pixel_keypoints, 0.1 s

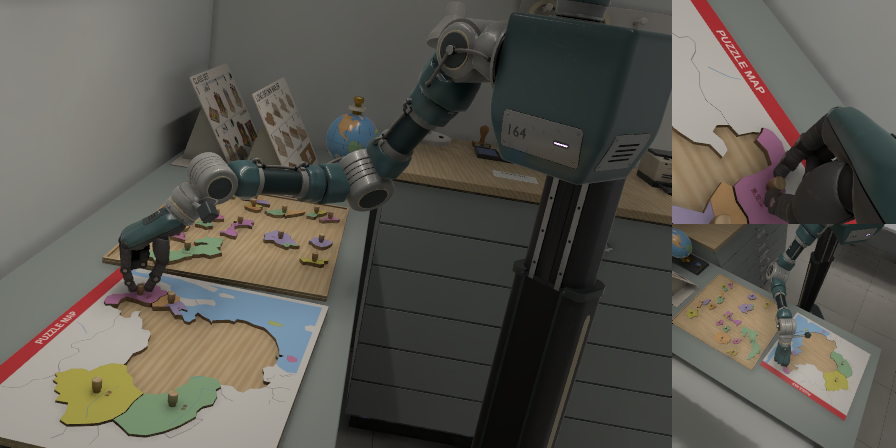R -337 104 1144, -17 93 32, -93 -5 -35, 4, tips 15 33 124, 16 59 126, 7 44 65, -10 42 57, -22 41 52. Base. Camera 564, 14 -93 -33

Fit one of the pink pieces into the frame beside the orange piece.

R311483497314581498296581496t500499500i500503500m500500500r500500500l500500500 B500500500
